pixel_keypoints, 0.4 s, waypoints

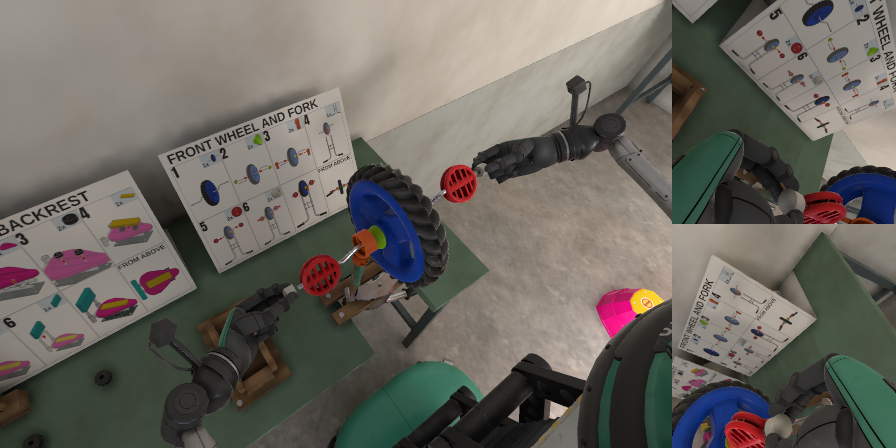R 284 -108 700, -83 45 -34, -43 -13 89, 13, tips 15 33 124, 23 59 125, 6 61 125, -10 43 56, -22 42 51. L -82 119 608, 81 -46 35, 45 12 -89, 13, tips 16 -32 124, 24 -60 125, 6 -59 125, -10 -43 56, -22 -42 51. Base. Camera 804, 5 -54 -84

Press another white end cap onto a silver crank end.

R686382496649416505641417488t503520493i498490497m499490496r500500500l500500500 L387664503455606511450600493t501480493i498512496m500510496r500500500l501501501 B500500500
